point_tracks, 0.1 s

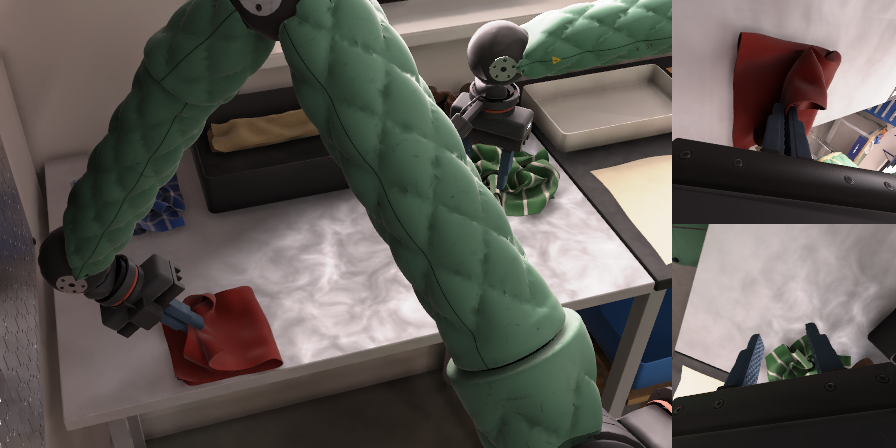R 225 -76 1302, 1 75 66, -88 -31 36, 50. L -204 141 1207, 60 47 65, 75 -62 -24, 3. Camera 943, 0 -75 -66
0: (491.2, 107.0, 1.223)
1: (504.0, 179.8, 1.290)
2: (460.9, 166.7, 1.315)
10: (127.1, 287.0, 1.129)
11: (196.9, 317.9, 1.204)
12: (185.3, 327.5, 1.210)

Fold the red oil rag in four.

0: (491.5, 106.9, 1.224)
1: (504.2, 179.7, 1.290)
2: (461.0, 166.7, 1.315)
10: (127.5, 291.1, 1.133)
11: (194.7, 323.9, 1.210)
12: (183.2, 333.0, 1.215)
